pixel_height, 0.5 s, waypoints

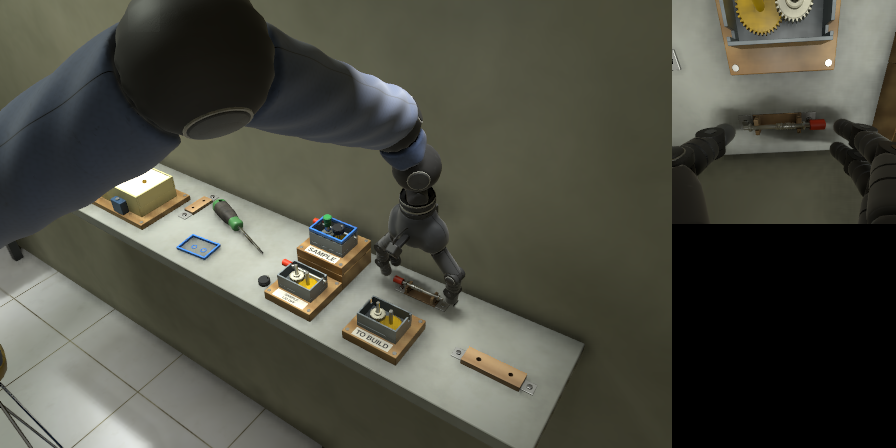R 128 716 782, 8 99 11, -73 -2 68, 116, tips 0 -70 177, 15 68 178, -15 69 178. Base. Camera 758, -2 60 80, 100 4 0

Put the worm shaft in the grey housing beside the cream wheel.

R419283028499500499483t500502500i500495500m500486500 B500500500
